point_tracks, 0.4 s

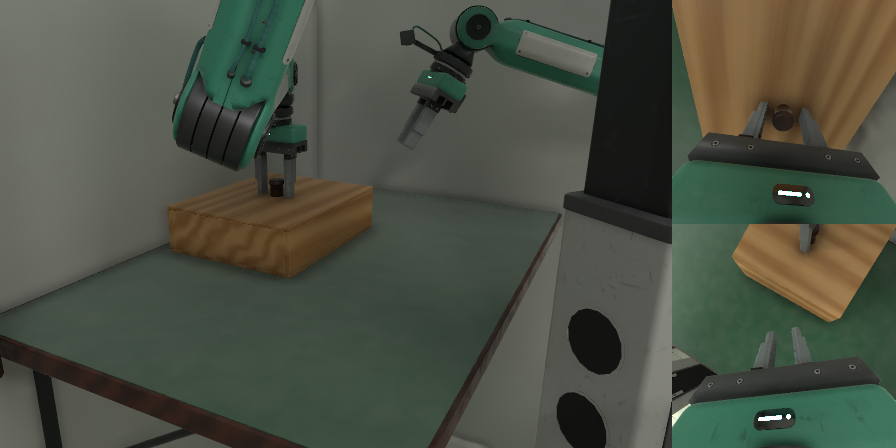R 125 -146 1015, -50 85 18, -20 -31 93, 24. L -111 -64 1087, -1 95 31, -88 -15 45, 48. Base. Camera 371, 1 -95 -31
0: (444.4, 76.6, 0.993)
1: (411.3, 140.8, 0.994)
2: (403.4, 136.3, 1.035)
10: (273.1, 123.3, 1.049)
11: (259.8, 186.0, 1.102)
12: (290.4, 190.6, 1.072)
base: (0.000, 0.000, 0.000)

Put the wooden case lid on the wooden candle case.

0: (444.1, 77.0, 0.994)
1: (411.1, 141.2, 0.995)
2: (403.2, 136.7, 1.035)
10: (273.4, 120.4, 1.048)
11: (257.9, 183.1, 1.103)
12: (293.1, 188.3, 1.068)
